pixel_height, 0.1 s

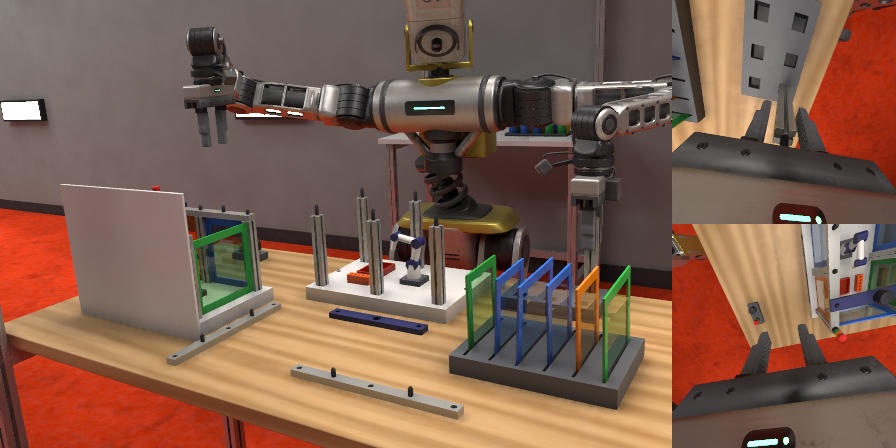R -280 162 1499, 0 100 0, -56 0 -83, 39. L 435 352 1174, 0 100 0, 56 0 83, 36. Base. Camera 477, -2 24 97, 100 7 0

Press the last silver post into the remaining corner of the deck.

R214139315 L591239125500500500464 B500500500
